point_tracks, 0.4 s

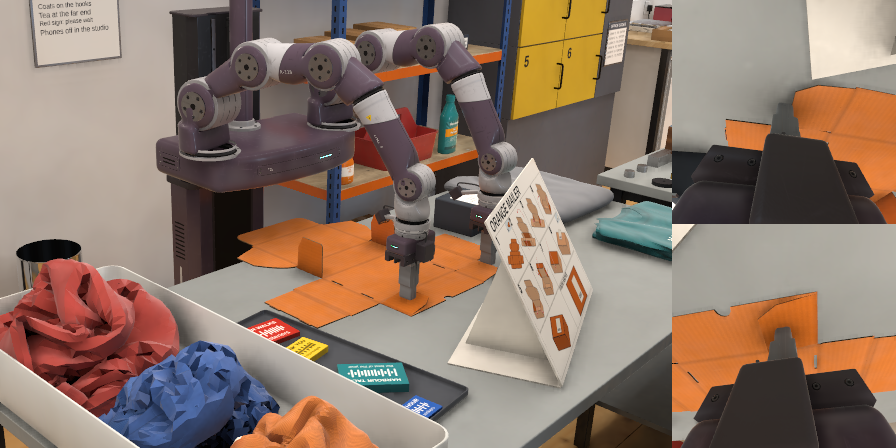R 141 133 1713, -3 94 34, -69 23 -69, 0. L 330 74 1898, -3 94 35, -70 23 -68, 0. Base. Camera 731, 3 -94 -34
0: (410.4, 233.6, 1.671)
1: (410.1, 289.4, 1.719)
2: (403.6, 292.3, 1.706)
10: (492.0, 204.8, 1.856)
11: (484.2, 258.2, 1.892)
12: (489.6, 255.8, 1.905)
base: (0.000, 0.000, 0.000)

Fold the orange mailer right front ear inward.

0: (410.3, 238.4, 1.674)
1: (410.2, 293.9, 1.723)
2: (403.8, 296.8, 1.709)
10: (498.0, 191.5, 1.857)
11: (482.5, 245.8, 1.871)
12: (488.8, 245.4, 1.890)
